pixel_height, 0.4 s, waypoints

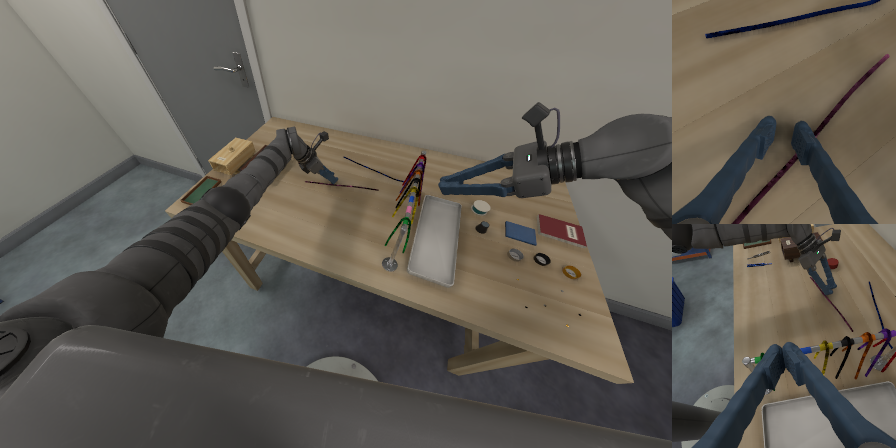R 241 333 365, -70 61 37, 44 -5 90, 0. L -16 601 705, 53 81 27, 45 0 -89, 20. Camera 619, 0 79 61, 100 0 0

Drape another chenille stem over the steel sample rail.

R446184286 L329184018492526518501
